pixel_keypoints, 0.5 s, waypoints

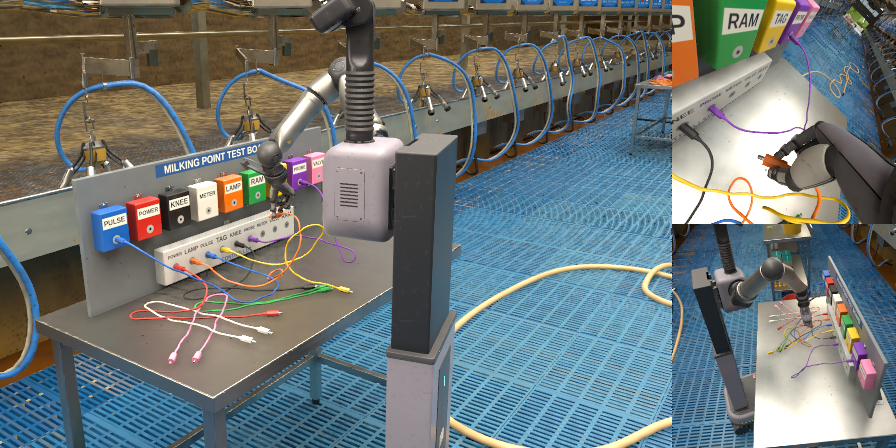R -172 -30 1922, -25 94 23, 61 -3 79, 3, tips 10 29 104, 14 51 106, 6 38 52, -8 36 46. Base. Camera 1530, 0 -95 -30

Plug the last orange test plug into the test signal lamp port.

R442419498421469512424469508t503513496i501487496m500500500r500500500 B500500500
